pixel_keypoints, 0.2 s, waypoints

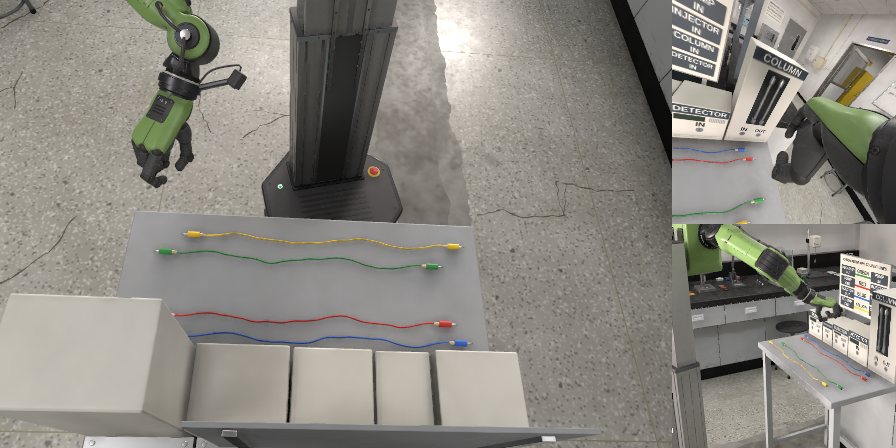R -274 -78 825, -11 70 71, -47 59 -65, 14, tips 17 27 106, 17 68 108, 6 43 74, -10 40 66. Base. Camera 1008, 9 -46 -88

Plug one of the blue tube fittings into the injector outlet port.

R326338500342422498330436502t500500500i500500500m500500499r500500500 B500500570
